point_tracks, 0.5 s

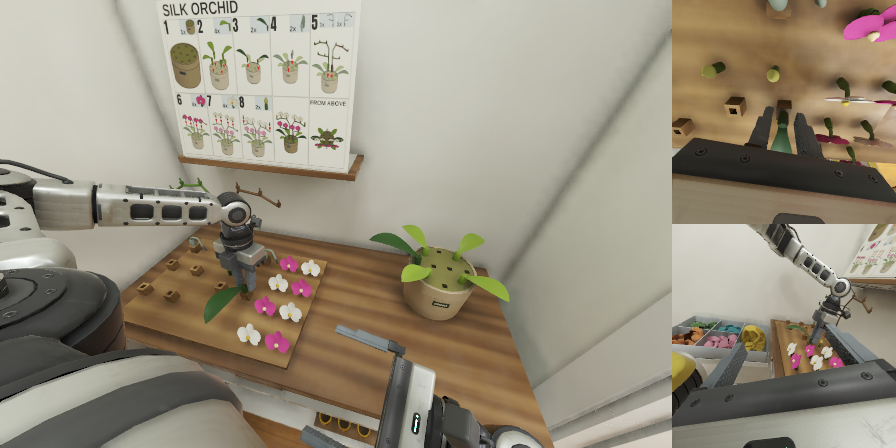R -8 205 295, -93 -23 29, 34 -83 43, 110. L -231 150 571, -7 87 49, 91 25 -32, 30. Base. Head 35 36. Camera 519, 0 -81 -59
0: (423.5, 422.6, 0.261)
1: (309.3, 440.3, 0.267)
2: (344.5, 327.3, 0.323)
10: (237.7, 243.0, 0.513)
11: (252.3, 285.2, 0.563)
12: (236.9, 278.5, 0.579)
base: (0.000, 0.000, 0.000)
head: (0.617, 0.634)

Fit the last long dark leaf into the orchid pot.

0: (423.4, 422.6, 0.261)
1: (309.2, 440.2, 0.267)
2: (344.3, 327.3, 0.323)
10: (238.0, 245.3, 0.516)
11: (247.9, 285.0, 0.571)
12: (241.7, 282.3, 0.578)
